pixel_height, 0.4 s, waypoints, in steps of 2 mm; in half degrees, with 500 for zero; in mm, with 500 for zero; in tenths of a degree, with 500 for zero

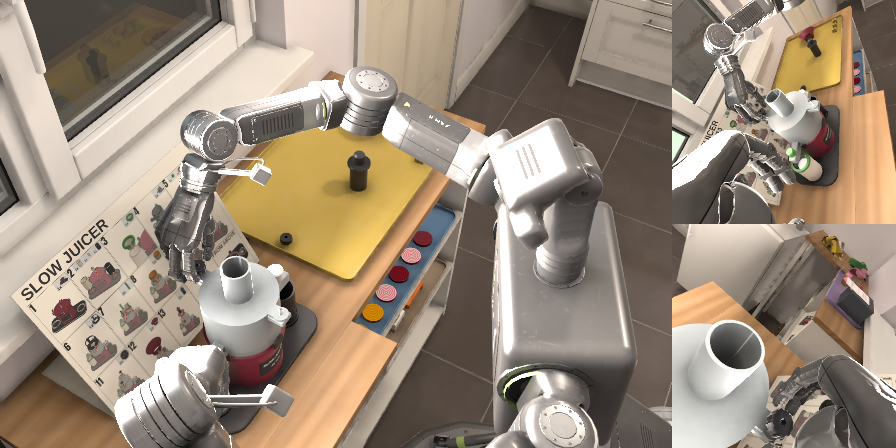R -225 934 763, 0 100 1, -42 1 -91, 33, tips 15 23 124, 23 71 126, 6 71 125, -10 40 66, -21 40 59. L -146 804 429, 0 100 1, 7 1 -100, 32, tips 15 -23 124, 24 -70 125, 6 -70 125, -10 -40 66, -22 -39 59. Base. Camera 1957, 0 74 68, 100 0 0

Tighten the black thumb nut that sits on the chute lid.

R197265511499423500501t500500500m500500500r500500500l500500499 L213409577500500500501t500500500i500500500r500500500l501500499 B500500500
